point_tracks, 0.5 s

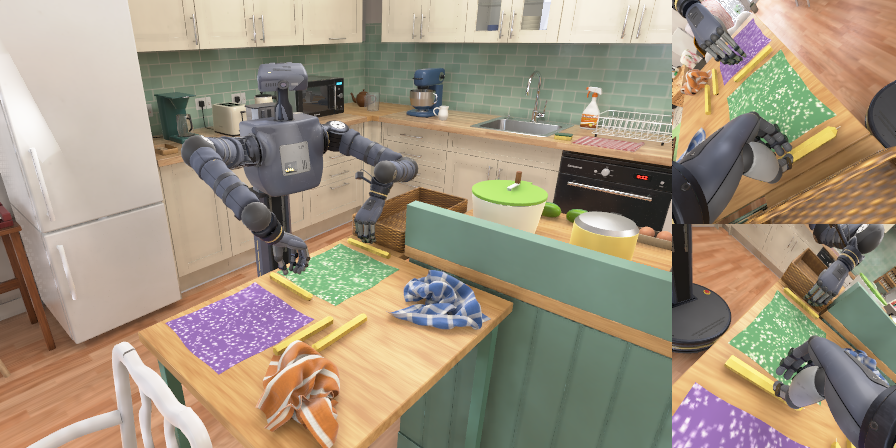R -132 127 1263, 1 92 39, 70 -29 65, 9, tips 15 35 123, 21 58 125, 4 59 125, -12 60 122, -28 62 109. L 105 42 1486, 15 85 51, 69 -46 56, 3, tips 16 -40 122, 21 -57 124, 4 -59 124, -12 -60 122, -28 -62 109. Base. Camera 679, -2 -92 -40
0: (285.9, 229.1, 1.216)
1: (284.3, 269.8, 1.254)
2: (292.2, 266.2, 1.272)
3: (0.015, 0.035, 0.123)
4: (0.021, 0.058, 0.125)
5: (0.004, 0.059, 0.125)
6: (-0.012, 0.060, 0.122)
7: (-0.028, 0.062, 0.109)
10: (362.3, 204.2, 1.424)
11: (368.7, 234.0, 1.492)
12: (364.2, 237.3, 1.479)
13: (0.016, -0.040, 0.122)
14: (0.021, -0.057, 0.124)
15: (0.004, -0.059, 0.124)
16: (-0.012, -0.060, 0.122)
17: (-0.028, -0.062, 0.109)
base: (0.000, 0.000, 0.000)

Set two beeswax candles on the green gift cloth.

0: (285.9, 229.1, 1.216)
1: (284.6, 269.7, 1.254)
2: (291.9, 266.3, 1.272)
3: (0.015, 0.036, 0.124)
4: (0.021, 0.059, 0.125)
10: (362.3, 204.2, 1.424)
11: (369.1, 233.7, 1.493)
12: (363.9, 237.5, 1.478)
13: (0.015, -0.037, 0.124)
14: (0.021, -0.059, 0.125)
15: (0.004, -0.060, 0.125)
